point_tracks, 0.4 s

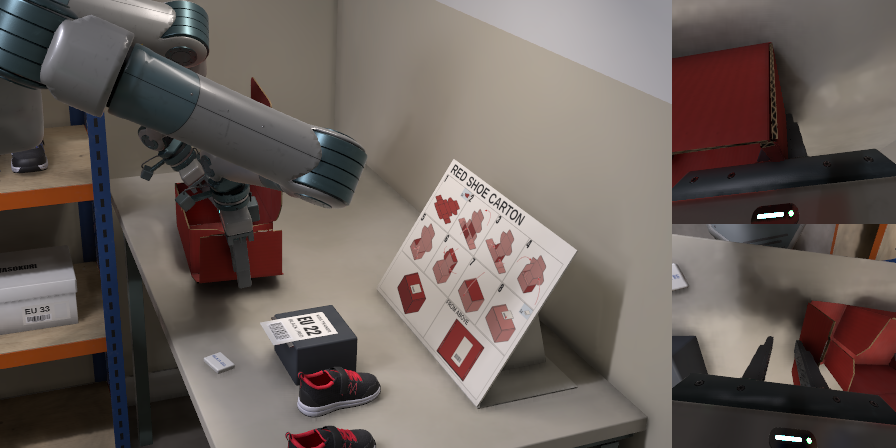R -178 92 1776, 5 80 60, -27 -56 78, 40. L -242 -24 2144, 54 69 49, -27 -41 87, 9. Base. Camera 898, 3 -91 -42
0: (233.6, 221.0, 1.704)
1: (243.9, 281.5, 1.753)
2: (237.8, 262.3, 1.799)
10: (197.1, 175.3, 2.086)
11: (228.1, 210.0, 2.157)
12: (230.3, 215.1, 2.131)
base: (0.000, 0.000, 0.000)

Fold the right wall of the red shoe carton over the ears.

0: (230.0, 193.6, 1.729)
1: (238.1, 248.7, 1.796)
2: (232.1, 226.8, 1.836)
10: (197.6, 182.7, 2.092)
11: (230.2, 216.0, 2.162)
12: (232.4, 220.9, 2.137)
